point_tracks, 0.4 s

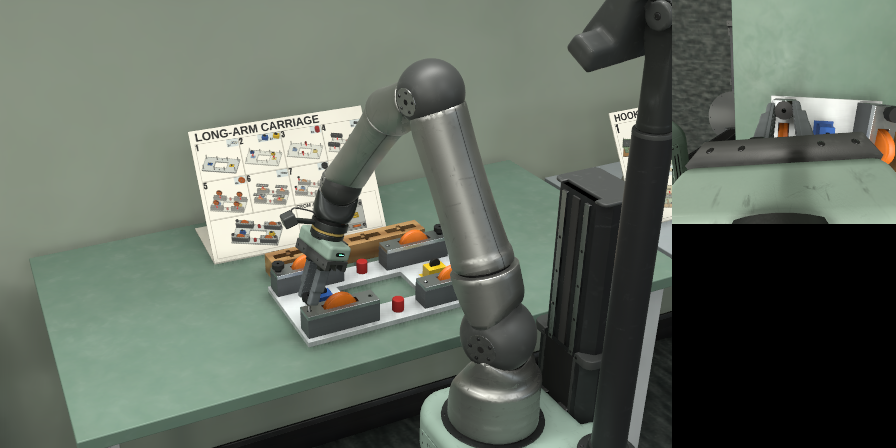R -50 133 1660, -27 92 27, -52 -37 77, 24. Base. Camera 959, -3 -89 -45
0: (325.3, 235.1, 1.628)
1: (314.2, 299.0, 1.643)
2: (302.7, 288.9, 1.677)
base: (0.000, 0.000, 0.000)

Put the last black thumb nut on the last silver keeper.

0: (325.6, 241.8, 1.634)
1: (313.1, 304.2, 1.653)
2: (304.3, 296.3, 1.679)
